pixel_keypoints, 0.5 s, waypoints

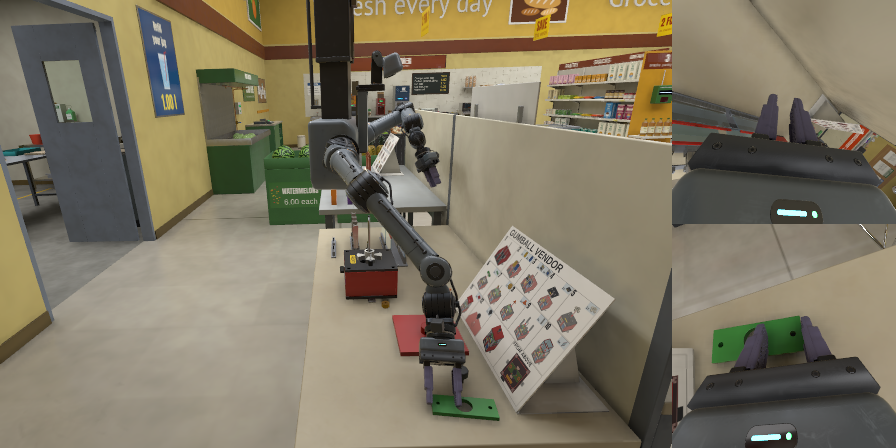R 228 371 796, -9 85 -52, -99 -2 15, 47. L 422 -175 1600, 32 93 -20, 41 -33 -85, 20. Base. Camera 631, -3 -95 -32

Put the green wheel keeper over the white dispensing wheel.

R582636527592717529566712533 L587400500 B500500500
